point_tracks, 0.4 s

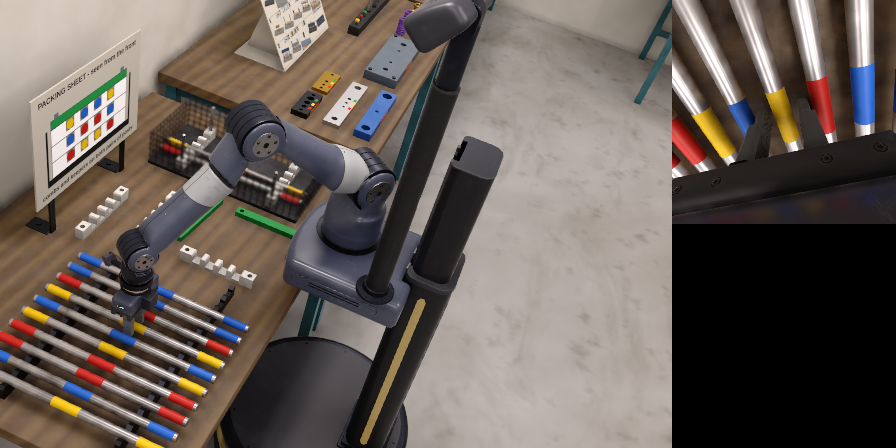R -443 218 1635, -21 75 63, 35 -55 76, 31. Base. Camera 2137, 21 -74 -64
0: (135.0, 284.7, 1.559)
1: (126.5, 330.3, 1.616)
2: (139.2, 315.2, 1.654)
base: (0.000, 0.000, 0.000)

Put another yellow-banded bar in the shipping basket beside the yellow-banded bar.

0: (134.9, 285.0, 1.559)
1: (130.4, 325.9, 1.628)
2: (135.4, 319.9, 1.643)
